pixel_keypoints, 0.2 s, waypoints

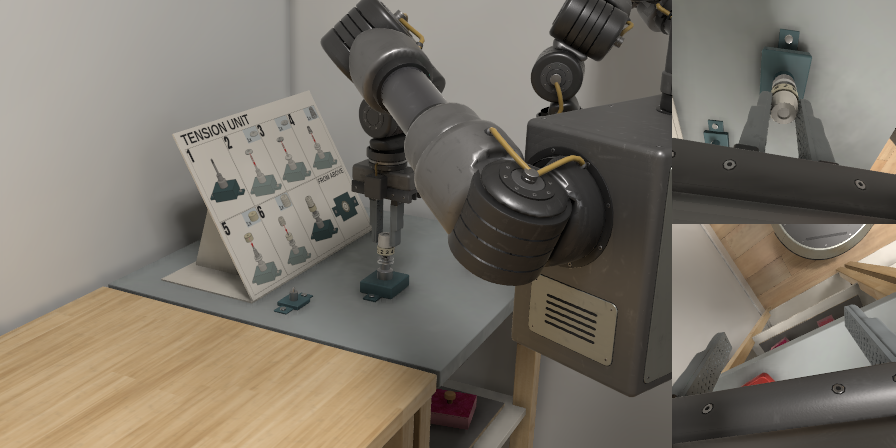R 342 -17 1410, 14 94 31, -74 31 -60, 110. L 83 21 1585, 0 94 33, 81 20 -55, 24. Camera 637, 1 -94 -33

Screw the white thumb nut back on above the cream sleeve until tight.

R723364500 L550413500552520502546514497
